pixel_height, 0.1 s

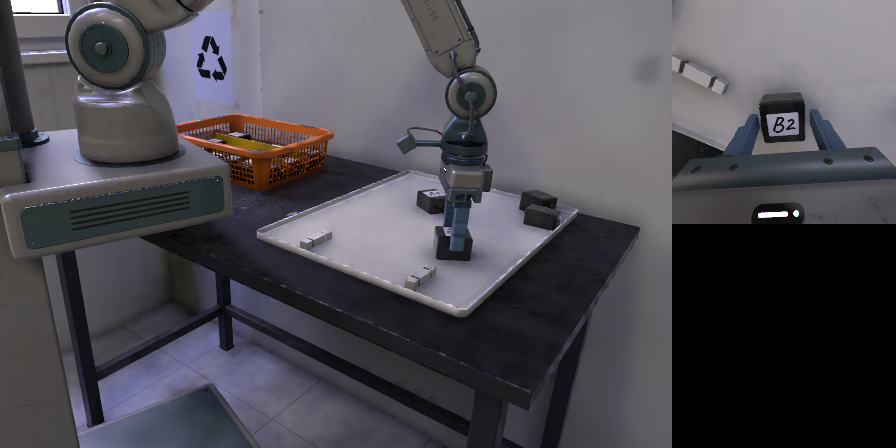R 197 338 791, 0 100 0, 4 0 100, 63. Base. Camera 379, 1 38 92, 100 -3 0

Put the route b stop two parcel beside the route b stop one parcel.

R453232041500500500485
